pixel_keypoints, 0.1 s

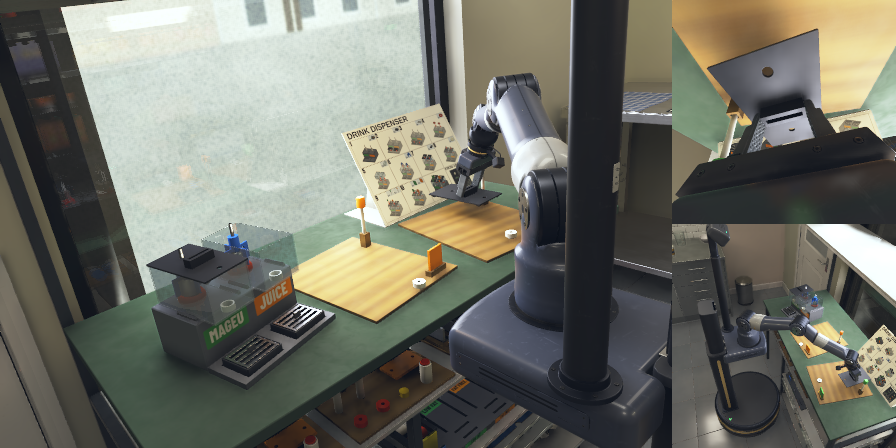R 381 -101 1572, -9 79 60, -75 34 -57, 57. Base. Camera 620, -13 -92 -37

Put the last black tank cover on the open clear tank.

R633373478630424478616435481 B500500500
